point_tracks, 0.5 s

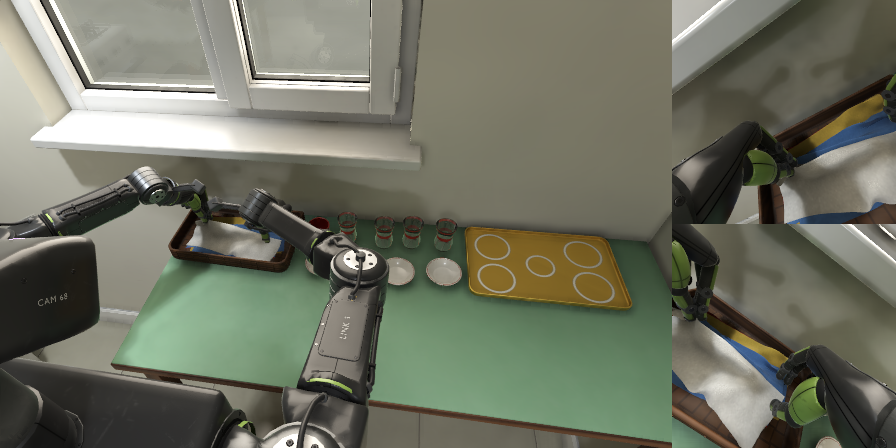R -171 20 1055, -6 67 74, 12 -73 67, 29, tips 15 25 125, 24 69 125, 7 69 126, -10 41 66, -21 39 60. L -346 -20 1094, 17 70 69, -12 71 -70, 0, tips 14 -40 126, 26 -46 124, 6 -51 127, -10 -43 56, -22 -42 51. Base. Camera 819, -5 -70 -71
0: (265.1, 197.1, 0.966)
1: (265.9, 238.0, 1.038)
2: (270.3, 223.9, 1.071)
3: (0.015, 0.025, 0.125)
4: (0.024, 0.069, 0.125)
5: (0.007, 0.069, 0.126)
6: (-0.010, 0.041, 0.066)
7: (-0.021, 0.039, 0.060)
10: (185.6, 180.4, 1.012)
11: (203.3, 218.1, 1.087)
12: (205.8, 212.9, 1.101)
13: (0.014, -0.040, 0.126)
14: (0.026, -0.046, 0.124)
15: (0.006, -0.051, 0.127)
16: (-0.010, -0.043, 0.056)
17: (-0.022, -0.042, 0.051)
base: (0.000, 0.000, 0.000)

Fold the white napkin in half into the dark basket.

0: (265.1, 197.1, 0.966)
1: (265.8, 238.1, 1.038)
2: (270.3, 223.9, 1.071)
3: (0.015, 0.025, 0.124)
4: (0.024, 0.068, 0.126)
5: (0.006, 0.068, 0.126)
6: (-0.010, 0.041, 0.065)
7: (-0.021, 0.039, 0.059)
10: (182.6, 175.0, 0.988)
11: (201.0, 213.9, 1.064)
12: (203.9, 208.5, 1.077)
13: (0.019, -0.073, 0.112)
14: (0.019, -0.035, 0.120)
15: (0.005, -0.035, 0.118)
17: (-0.021, -0.042, 0.051)
